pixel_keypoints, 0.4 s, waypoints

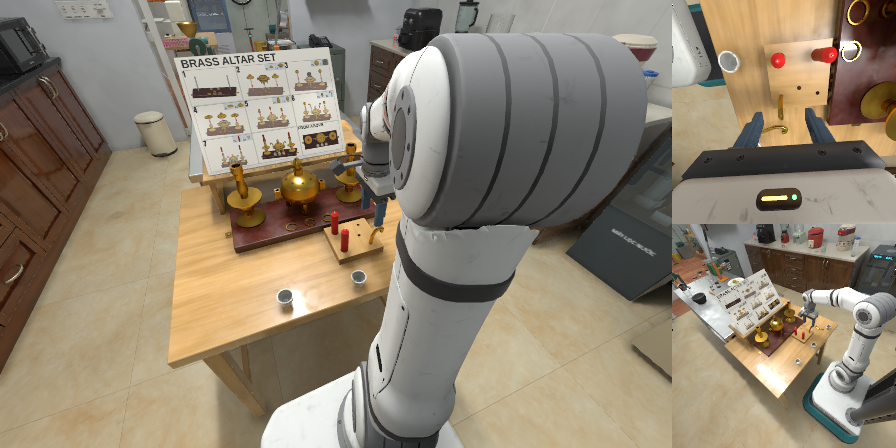R 89 -28 646, 2 73 68, -36 -63 69, 60. Base. Head -23 43. Camera 550, 0 -73 -68

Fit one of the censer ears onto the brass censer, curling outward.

R546427513544497530536480493
